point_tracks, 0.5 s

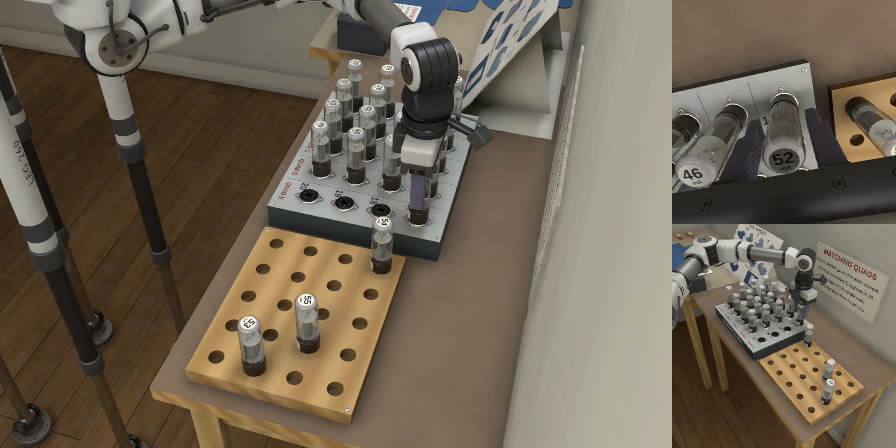R 132 -51 1148, 2 72 69, -29 66 -69, 42. Base. Camera 861, -1 -72 -69
0: (424.5, 127.0, 1.066)
1: (424.2, 177.4, 1.170)
2: (415.6, 202.8, 1.127)
base: (0.000, 0.000, 0.000)

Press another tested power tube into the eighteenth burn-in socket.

0: (420.0, 79.9, 0.993)
1: (421.1, 138.1, 1.097)
2: (409.8, 163.5, 1.055)
